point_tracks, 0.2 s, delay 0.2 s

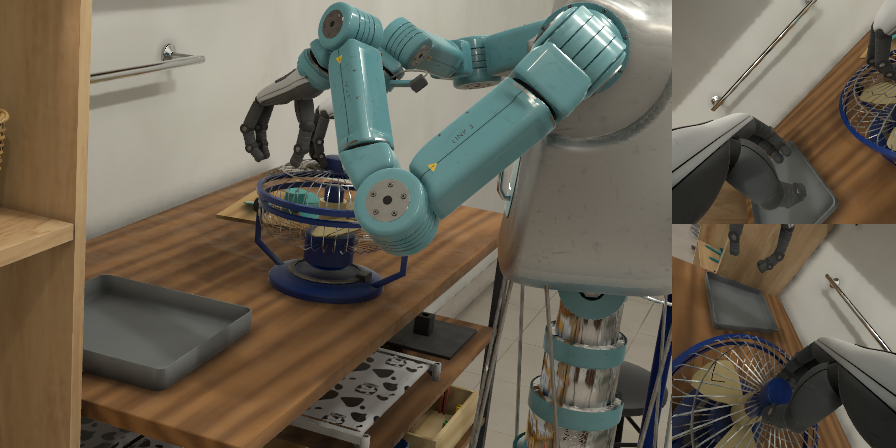R 2 -108 1867, -9 96 28, -96 -1 -27, 34, tips 15 21 124, 20 70 125, 4 70 125. L -83 -102 1644, -10 96 28, 88 21 -43, 40, tips 15 -19 124, 21 -74 125, 4 -75 126. Base. Camera 642, 9 -96 -28
0: (342.3, 86.7, 1.833)
1: (351.5, 158.3, 1.874)
2: (320.3, 157.6, 1.859)
3: (0.015, 0.021, 0.124)
4: (0.020, 0.070, 0.125)
5: (0.004, 0.070, 0.125)
10: (285.0, 72.2, 1.611)
11: (295.8, 157.2, 1.631)
12: (260.8, 149.6, 1.657)
13: (0.015, -0.019, 0.124)
14: (0.021, -0.074, 0.125)
15: (0.004, -0.075, 0.126)
base: (0.000, 0.000, 0.000)

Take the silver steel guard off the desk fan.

0: (342.4, 84.3, 1.831)
1: (346.7, 155.9, 1.870)
2: (325.6, 155.4, 1.861)
3: (0.021, 0.068, 0.103)
4: (0.019, 0.036, 0.113)
5: (0.005, 0.053, 0.118)
10: (284.5, 72.7, 1.611)
11: (295.5, 157.7, 1.632)
12: (260.4, 150.0, 1.657)
